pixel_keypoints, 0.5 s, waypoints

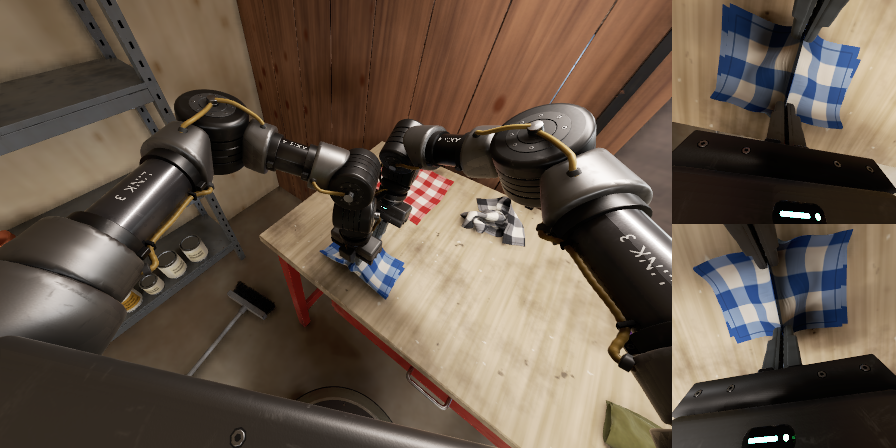R 113 34 707, -18 79 59, -79 -47 39, 2. L 54 91 658, 9 54 83, 79 47 -39, 2. Base. Camera 1446, 0 -64 -77

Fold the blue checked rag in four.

R558458532542518504538514499 L519516500522553501517549497 B500500500
